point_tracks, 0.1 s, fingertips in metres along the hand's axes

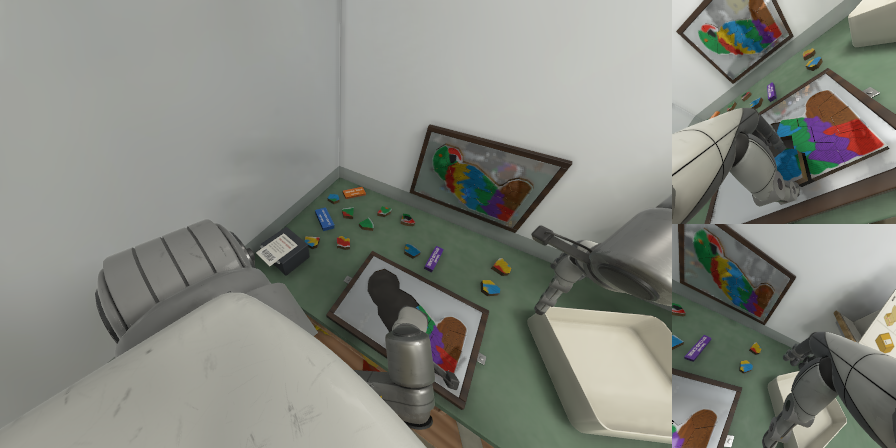R 405 115 458, 0 68 73, 77 -47 44, 104, tips 9 -10 133, 25 112 135, 7 113 135, -11 113 131. L 189 297 635, 0 68 74, -44 66 -61, 30, tips 13 -16 134, 16 -78 136, 7 -48 69, -11 -46 62. Base. Head 50 47. Camera 719, 0 -68 -73
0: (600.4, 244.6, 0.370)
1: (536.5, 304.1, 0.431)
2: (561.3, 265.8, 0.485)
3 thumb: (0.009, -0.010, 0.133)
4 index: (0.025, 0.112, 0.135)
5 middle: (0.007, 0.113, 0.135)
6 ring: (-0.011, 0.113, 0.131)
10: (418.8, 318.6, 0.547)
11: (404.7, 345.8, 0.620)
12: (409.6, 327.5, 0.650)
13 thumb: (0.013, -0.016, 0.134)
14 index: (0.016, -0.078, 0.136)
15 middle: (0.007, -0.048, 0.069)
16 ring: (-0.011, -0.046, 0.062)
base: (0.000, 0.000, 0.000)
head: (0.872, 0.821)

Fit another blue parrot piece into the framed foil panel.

0: (600.6, 244.7, 0.370)
1: (536.6, 304.2, 0.431)
2: (561.5, 265.9, 0.485)
10: (418.3, 319.0, 0.550)
11: (405.1, 343.2, 0.627)
12: (408.4, 330.5, 0.649)
13 thumb: (0.016, -0.023, 0.133)
14 index: (0.017, -0.070, 0.134)
